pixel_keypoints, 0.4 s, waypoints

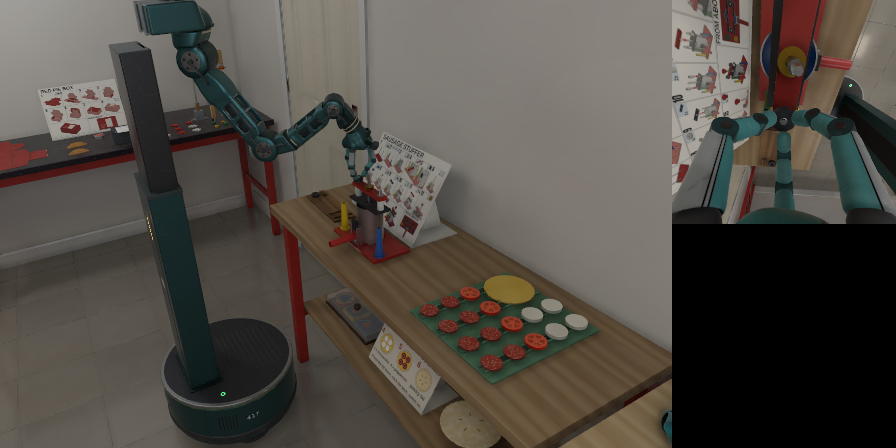R 73 -169 1771, 4 88 47, -99 9 -8, 22, tips 0 -19 152, 17 10 152, -17 10 153. Base. Camera 906, -5 -89 -46

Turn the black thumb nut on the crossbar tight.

R520369499525420502518423496t500500500i500500500m500500500 B500500500
